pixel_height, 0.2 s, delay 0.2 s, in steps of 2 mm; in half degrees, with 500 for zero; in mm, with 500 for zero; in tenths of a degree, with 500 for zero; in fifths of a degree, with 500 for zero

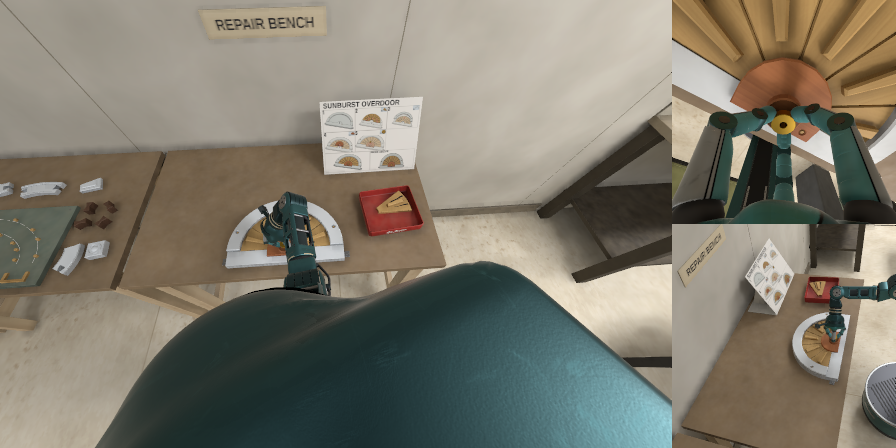R -189 813 378, 1 100 -1, 99 -1 16, 22, tips 0 -20 151, 16 9 151, -18 10 152. Base. Head -37 61. Camera 1720, 0 87 49, 100 0 0

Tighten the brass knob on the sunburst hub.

R283243453501594501487t500503499i495497498m505497498 B500500500
